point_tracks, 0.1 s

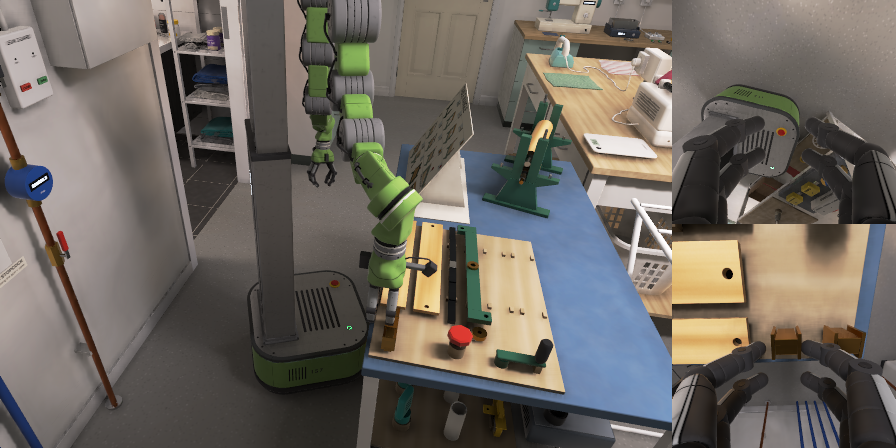R 94 172 931, -3 82 57, -20 55 -81, 34, tips 19 -25 146, 18 25 147, -18 25 146, -18 -25 146. L -61 -179 1975, -4 92 38, 91 -12 40, 40, tips 18 28 147, 18 -27 147, -18 -27 147, -18 27 147. Base. Camera 1574, 3 -82 -56
0: (386.7, 261.9, 0.863)
1: (383.0, 298.8, 0.953)
2: (379.7, 317.5, 0.909)
3: (0.019, -0.025, 0.146)
4: (0.018, 0.025, 0.147)
5: (-0.018, 0.025, 0.146)
6: (-0.018, -0.025, 0.146)
10: (321.6, 154.0, 1.929)
11: (327.1, 180.8, 1.987)
12: (314.3, 182.0, 1.963)
13: (0.018, 0.028, 0.147)
14: (0.018, -0.027, 0.147)
15: (-0.018, -0.027, 0.147)
16: (-0.018, 0.027, 0.147)
base: (0.000, 0.000, 0.000)

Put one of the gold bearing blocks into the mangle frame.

0: (386.5, 261.9, 0.863)
1: (382.7, 299.1, 0.952)
2: (379.5, 317.3, 0.910)
3: (0.019, -0.023, 0.146)
4: (0.018, 0.023, 0.147)
5: (-0.018, 0.023, 0.146)
6: (-0.018, -0.023, 0.146)
10: (321.6, 153.9, 1.929)
11: (327.1, 180.8, 1.987)
12: (314.3, 182.0, 1.963)
13: (0.018, 0.029, 0.147)
14: (0.018, -0.028, 0.147)
15: (-0.018, -0.028, 0.147)
16: (-0.018, 0.028, 0.147)
